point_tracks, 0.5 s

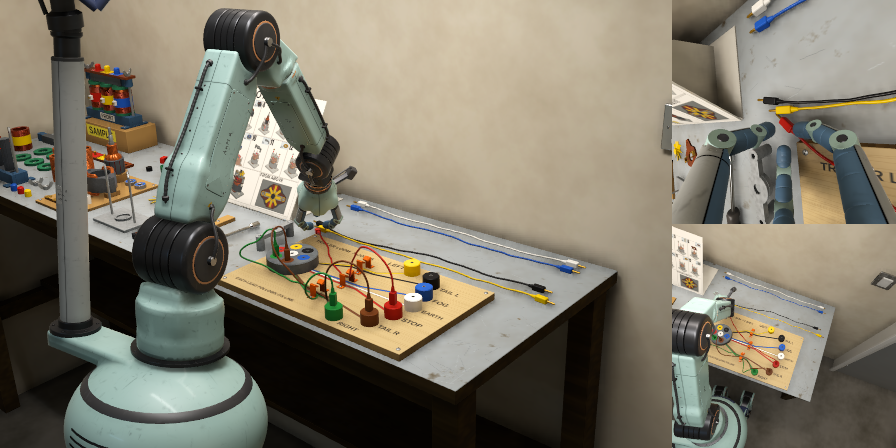R -41 -9 1963, -2 51 86, 10 85 -51, 25, tips 0 -20 146, 18 10 147, -18 10 147. Base. Camera 782, -5 -92 -38
0: (316.7, 190.0, 1.860)
1: (315.8, 210.6, 1.974)
2: (317.6, 227.4, 1.951)
3: (0.000, -0.020, 0.146)
4: (0.018, 0.010, 0.147)
5: (-0.018, 0.010, 0.147)
base: (0.000, 0.000, 0.000)

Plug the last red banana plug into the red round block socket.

0: (316.7, 192.1, 1.863)
1: (315.7, 212.5, 1.977)
2: (317.6, 229.5, 1.954)
